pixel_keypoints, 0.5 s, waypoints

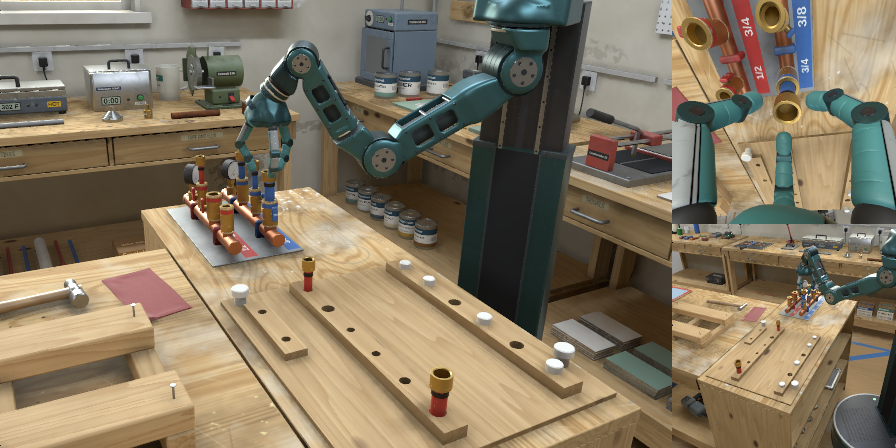R -148 -123 1399, -5 93 35, 98 11 -15, 50, tips 0 -33 152, 29 17 152, -29 17 152. Base. Camera 594, 3 -93 -37

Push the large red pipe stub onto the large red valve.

R421314425397400421436407432t500495500i504502501m496503501 B500500500
